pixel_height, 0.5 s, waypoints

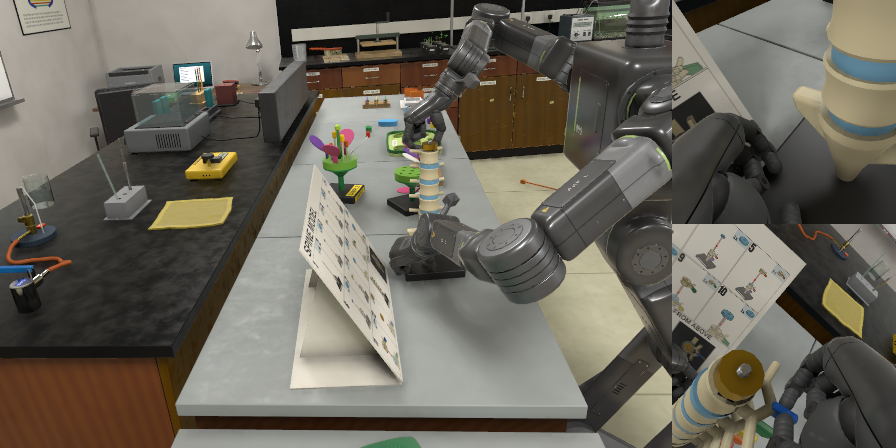R 177 371 1224, -1 100 0, -100 -1 -4, 0, tips 17 36 106, 19 54 109, 6 44 63, -10 43 56, -22 42 51. L 151 620 1125, 29 86 41, 82 0 -58, 15, tips 18 -26 106, 17 -68 107, 6 -43 74, -10 -40 66, -21 -39 59. Base. Camera 638, -3 40 91, 100 7 0

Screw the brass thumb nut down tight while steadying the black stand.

R422151267501501499500t502510494i503488492m500500500r500500500l501499501 L417269010499499500501t497501501i499499500m500500500r500500500l500500500 B500500500
